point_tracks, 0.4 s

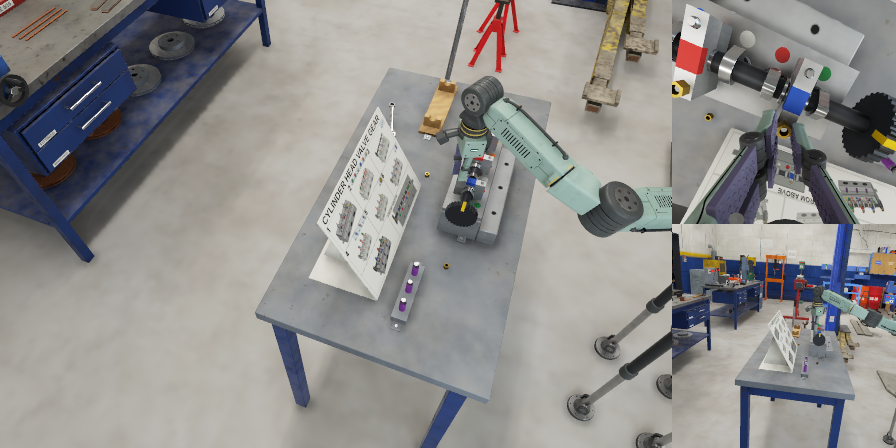R 330 -136 1254, 3 60 80, 1 80 -60, 12. Base. Camera 1107, -3 -60 -80
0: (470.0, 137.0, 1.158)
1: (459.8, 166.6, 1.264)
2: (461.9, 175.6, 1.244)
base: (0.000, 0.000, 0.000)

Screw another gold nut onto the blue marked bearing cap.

0: (469.9, 136.8, 1.159)
1: (463.2, 167.7, 1.261)
2: (458.5, 174.1, 1.248)
